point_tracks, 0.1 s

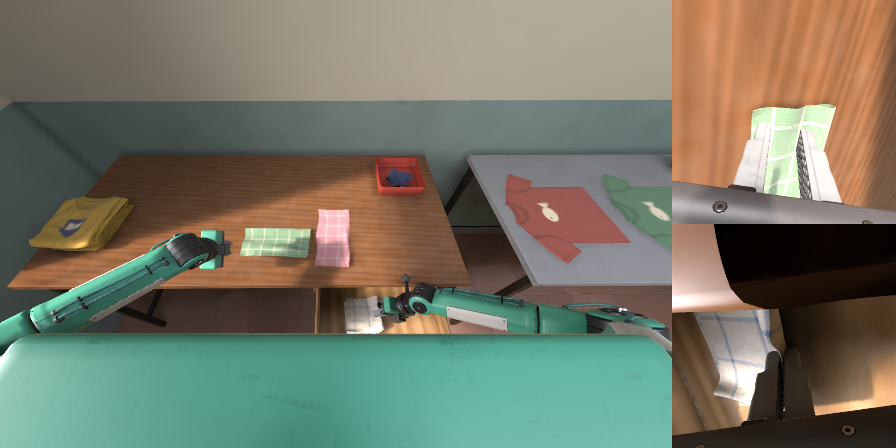R 152 323 813, -51 50 70, 86 30 41, 3. L -366 81 768, 0 7 100, 0 -100 7, 22. Base. Head 0 54. Camera 1537, 0 -58 -81
0: (401.2, 304.6, 0.729)
1: (374.9, 312.5, 0.808)
2: (379.8, 313.4, 0.818)
10: (207.0, 248.6, 0.648)
11: (227.3, 240.8, 0.769)
12: (226.9, 253.1, 0.767)
base: (0.000, 0.000, 0.000)
head: (0.001, 0.948)

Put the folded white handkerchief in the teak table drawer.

0: (403.5, 305.6, 0.734)
1: (375.5, 312.7, 0.809)
2: (380.0, 313.6, 0.820)
10: (206.9, 248.7, 0.648)
11: (227.3, 240.8, 0.769)
12: (226.9, 253.2, 0.767)
